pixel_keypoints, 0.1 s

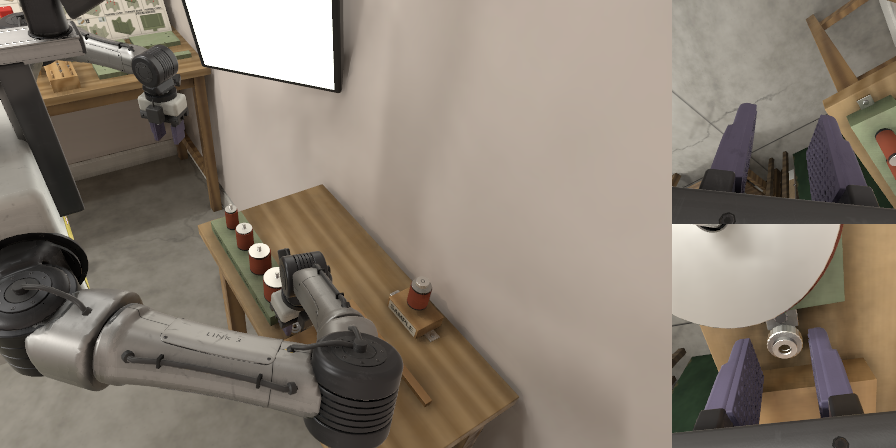R -82 194 975, -15 62 77, 85 -32 42, 36. L -402 -216 1168, -6 73 68, 97 20 -14, 39. Base. Camera 842, 6 -74 -67

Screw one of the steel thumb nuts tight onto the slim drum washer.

R463602512445655511470639510 L324297500 B500500500
